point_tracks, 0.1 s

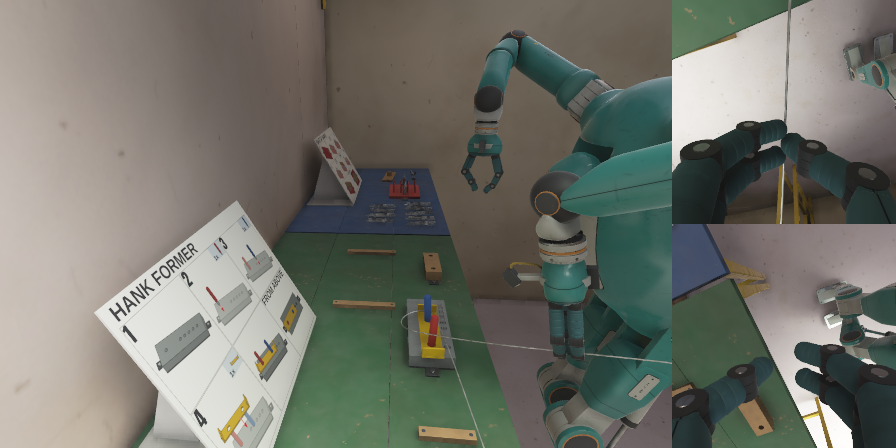R 408 -106 1179, 3 94 33, 88 13 -45, 16, tips 0 -17 145, 12 16 147, -12 16 147. L 350 187 627, 19 95 23, 51 -29 81, 0, tips 0 6 144, 12 -6 144, -12 -6 144. Base. Camera 494, -3 -94 -33
0: (483.9, 142.2, 1.140)
1: (473.5, 184.6, 1.188)
2: (486.9, 185.8, 1.171)
3: (0.000, -0.017, 0.145)
4: (0.012, 0.016, 0.147)
5: (-0.012, 0.016, 0.147)
10: (563.6, 273.5, 0.600)
11: (569.6, 344.4, 0.635)
12: (568.8, 351.6, 0.619)
13: (0.000, 0.006, 0.144)
14: (0.012, -0.006, 0.144)
15: (-0.012, -0.006, 0.144)
base: (0.000, 0.000, 0.000)

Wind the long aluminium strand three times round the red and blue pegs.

0: (483.8, 142.2, 1.140)
1: (473.3, 184.7, 1.187)
2: (486.8, 185.8, 1.171)
5: (-0.012, 0.016, 0.146)
10: (571.3, 279.4, 0.583)
11: (577.2, 352.0, 0.618)
12: (576.6, 359.5, 0.602)
13: (0.000, 0.004, 0.143)
14: (0.012, -0.002, 0.143)
15: (-0.012, -0.003, 0.143)
base: (0.003, -0.015, 0.000)
